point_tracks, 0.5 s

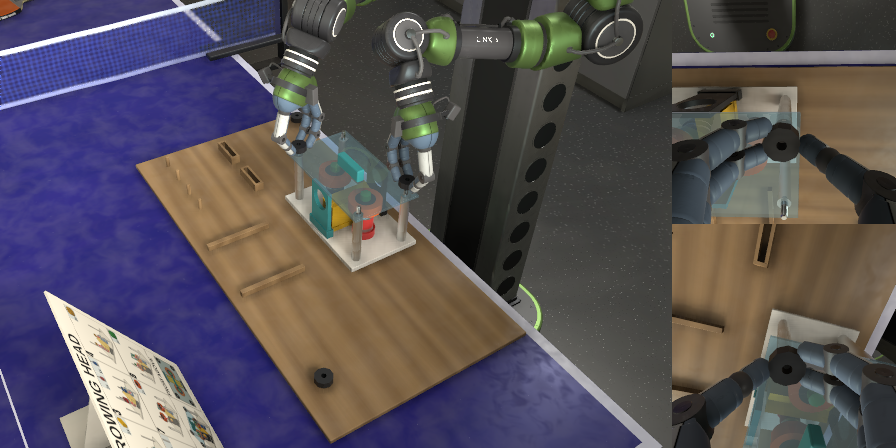R -70 -146 1302, 0 74 67, 61 -54 59, 20, tips 0 -18 145, 12 19 146, -12 19 146. L 123 -77 1212, -3 73 68, 45 62 -65, 20, tips 0 19 145, 12 -18 146, -12 -19 146. Base. Camera 901, 2 -75 -66
0: (293.8, 85.3, 1.221)
1: (289.6, 147.9, 1.290)
2: (303.7, 137.5, 1.314)
3: (0.000, -0.018, 0.145)
4: (0.012, 0.019, 0.146)
5: (-0.012, 0.019, 0.146)
10: (415.3, 118.8, 1.131)
11: (413.7, 184.5, 1.199)
12: (401.5, 170.8, 1.225)
13: (0.000, 0.019, 0.145)
14: (0.012, -0.018, 0.146)
15: (-0.012, -0.019, 0.146)
base: (0.000, 0.000, 0.000)

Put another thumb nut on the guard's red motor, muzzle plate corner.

0: (293.8, 85.4, 1.222)
1: (292.3, 146.0, 1.295)
2: (301.1, 139.4, 1.310)
3: (0.000, -0.005, 0.140)
4: (0.012, 0.009, 0.143)
5: (-0.012, 0.005, 0.141)
10: (415.0, 121.3, 1.134)
11: (411.1, 184.2, 1.207)
12: (403.4, 175.5, 1.224)
13: (0.000, 0.005, 0.140)
14: (0.012, -0.006, 0.142)
15: (-0.012, -0.007, 0.142)
